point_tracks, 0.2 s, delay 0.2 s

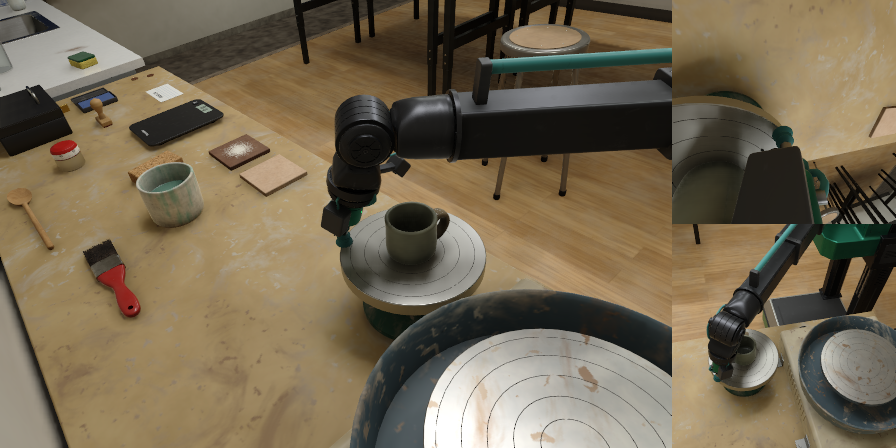R 7 28 682, -13 70 70, -82 -47 32, 40. Camera 560, -11 -77 -63
0: (352.8, 178.9, 0.598)
1: (357.1, 252.6, 0.672)
2: (323.1, 232.5, 0.692)

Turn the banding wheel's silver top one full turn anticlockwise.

0: (355.3, 215.6, 0.541)
1: (364.4, 284.5, 0.624)
2: (331.5, 257.8, 0.647)
